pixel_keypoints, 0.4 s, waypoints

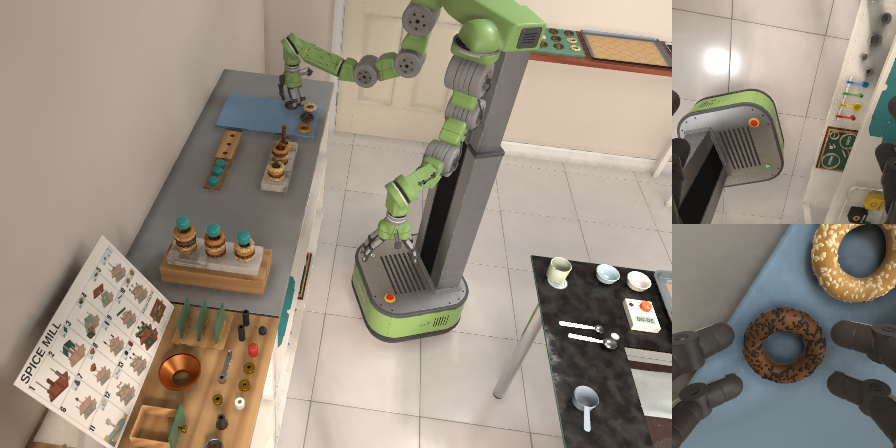R -182 -498 2336, -6 71 70, 50 63 -59, 56, tips 18 -37 137, 18 35 136, -18 36 136, -18 -36 136. L 160 92 1716, -7 71 70, -100 -3 -6, 126, tips 18 74 147, 18 -74 147, -18 -74 147, -18 74 147. Base. Camera 1311, 7 -72 -70

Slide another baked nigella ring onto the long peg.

R455285506452318504458330507t500504494i500493495m500492495r500508495 L557502500 B500500500
